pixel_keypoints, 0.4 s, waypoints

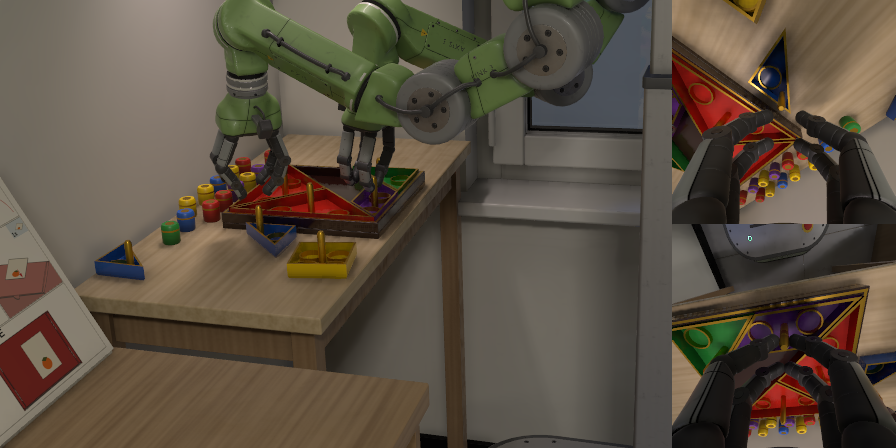R 44 -72 1759, -8 90 42, -47 34 -81, 9, tips 19 -12 146, 18 13 146, -18 7 147, -18 -7 147. L -127 -61 1685, 0 87 49, -94 17 -29, 24, tips 18 20 147, 18 -20 147, -18 -20 147, -18 20 147. Base. Camera 1340, -6 -94 -34

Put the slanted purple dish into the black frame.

R534324500533425504519438496t500492500i500511500m500512500r500488500 L414335503403448503431440503t500501500i500500500m500500500r500500500 B500500500
